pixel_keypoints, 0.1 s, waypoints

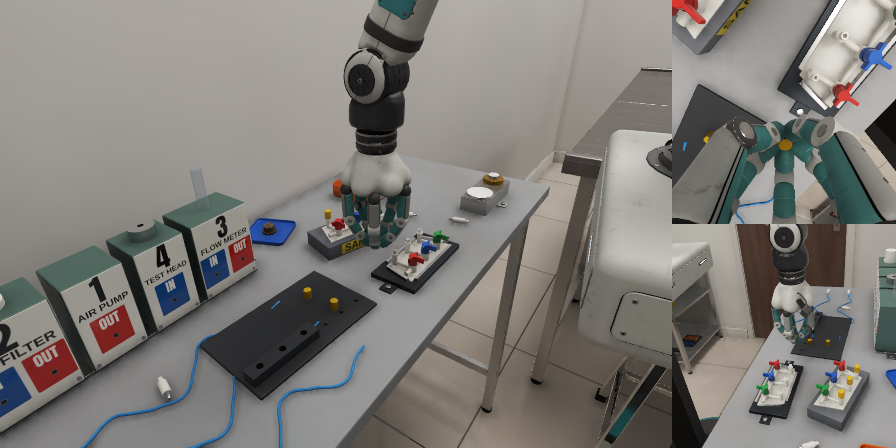R 64 20 688, 4 88 48, 47 41 -78, 9, tips 0 -11 147, 12 -4 147, 8 11 148, -7 10 147, -11 -4 147. Camera 452, -5 -87 -49

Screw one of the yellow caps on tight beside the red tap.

R557411550552506542558513553t500507497i490504495m493490494r507491494l510505494
